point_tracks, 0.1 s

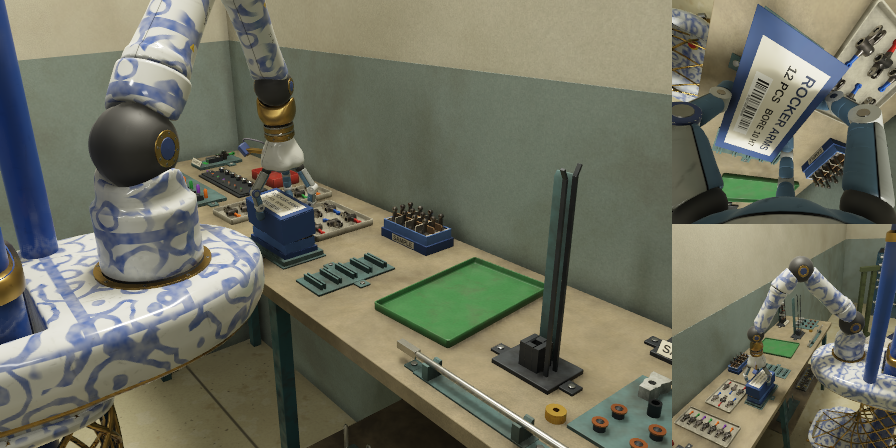R -100 -39 1307, 7 88 46, 82 -31 47, 80, tips 0 -63 146, 34 22 146, -32 24 145. Base. Camera 539, -4 -93 -37
0: (280.5, 150.1, 1.252)
1: (265.8, 211.5, 1.284)
2: (307.2, 197.2, 1.331)
3: (0.000, -0.063, 0.146)
4: (0.034, 0.022, 0.146)
5: (-0.032, 0.024, 0.145)
base: (0.000, 0.000, 0.000)

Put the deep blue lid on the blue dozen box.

0: (280.7, 152.2, 1.254)
1: (269.1, 212.3, 1.289)
2: (304.4, 200.1, 1.329)
3: (0.000, -0.029, 0.142)
4: (0.031, 0.002, 0.142)
5: (-0.025, 0.000, 0.140)
